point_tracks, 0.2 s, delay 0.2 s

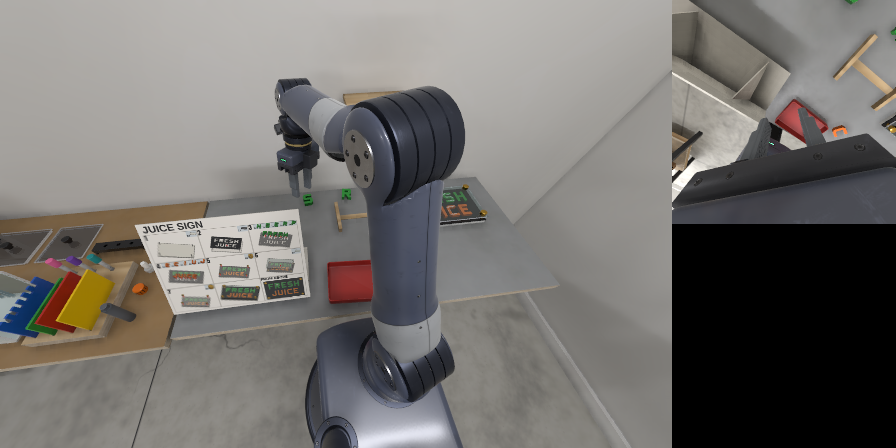R -95 -99 621, -4 74 68, 53 -56 64, 42. Base. Head -8 52. Camera 749, 0 -61 -79
0: (297.7, 145.1, 0.540)
1: (293.6, 192.4, 0.601)
2: (307.6, 182.2, 0.641)
base: (0.000, 0.000, 0.000)
head: (-0.139, 0.909)

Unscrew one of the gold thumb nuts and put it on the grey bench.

0: (330.2, 157.6, 0.586)
1: (321.9, 197.5, 0.660)
2: (337.1, 188.7, 0.689)
head: (-0.138, 0.909)
